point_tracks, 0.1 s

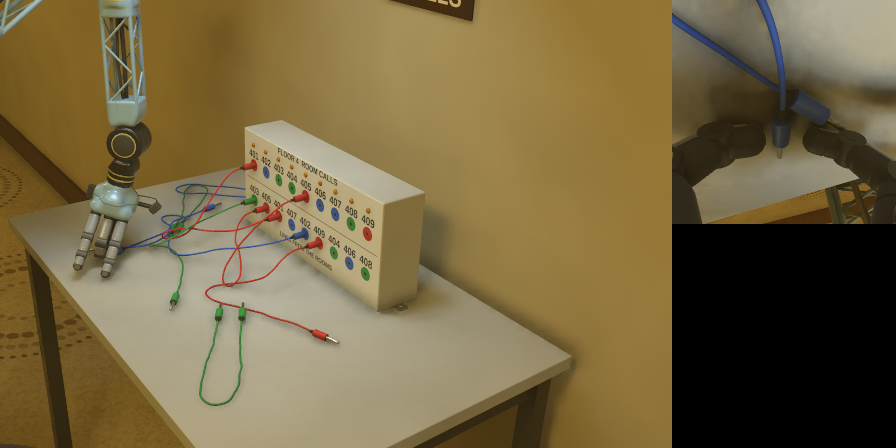R -542 62 1881, -31 89 35, 4 37 -93, 29, tips 0 -27 157, 30 124 158, 0 26 160, -30 124 157. Base. Camera 888, 3 -90 -43
0: (113.6, 203.4, 1.840)
1: (105.1, 245.2, 1.904)
2: (100.3, 253.7, 1.858)
3: (0.000, -0.027, 0.157)
4: (0.030, 0.124, 0.158)
5: (0.000, 0.026, 0.160)
6: (-0.030, 0.124, 0.157)
base: (0.000, 0.000, 0.000)

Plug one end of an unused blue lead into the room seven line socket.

0: (119.0, 205.3, 1.841)
1: (110.4, 246.9, 1.906)
2: (105.6, 255.7, 1.859)
3: (0.000, -0.028, 0.158)
4: (0.030, 0.126, 0.156)
